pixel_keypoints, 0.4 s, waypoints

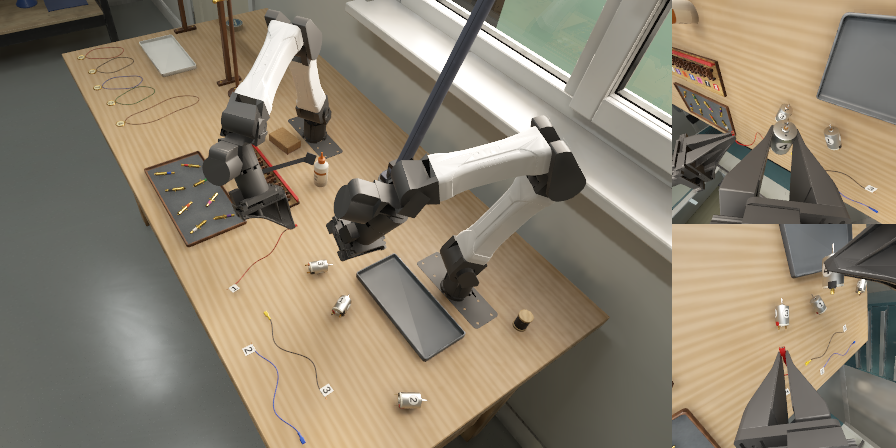R -97 -1 1033, 32 89 32, 41 17 -89, 6. L 39 40 1004, -50 39 77, 38 90 -21, 27. Camera 890, 6 -65 -75

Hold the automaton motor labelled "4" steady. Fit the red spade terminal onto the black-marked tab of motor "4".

R438429510463506487465506491 L546472519515514522507490515
